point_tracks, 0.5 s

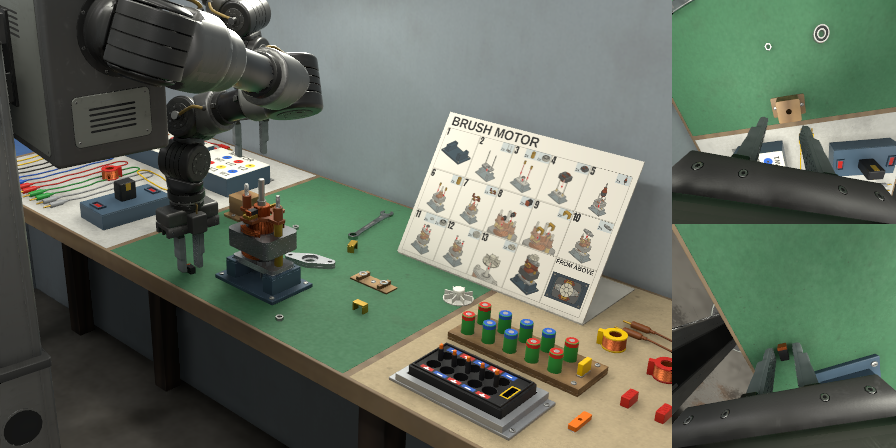R -279 74 1780, -1 92 40, 77 -25 59, 25. L -182 -160 1991, -1 92 40, -92 16 -37, 45. Base. Camera 1678, 1 -92 -40
0: (186.0, 204.0, 1.732)
1: (179.1, 265.0, 1.767)
2: (199.3, 258.7, 1.793)
10: (248.3, 93.6, 1.943)
11: (235.5, 150.0, 1.979)
12: (264.3, 146.2, 2.003)
base: (0.000, 0.000, 0.000)

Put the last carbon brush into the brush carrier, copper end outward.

0: (185.8, 204.0, 1.732)
1: (182.6, 263.9, 1.772)
2: (195.4, 259.9, 1.789)
10: (248.3, 93.6, 1.943)
11: (235.6, 150.0, 1.979)
12: (264.3, 146.2, 2.003)
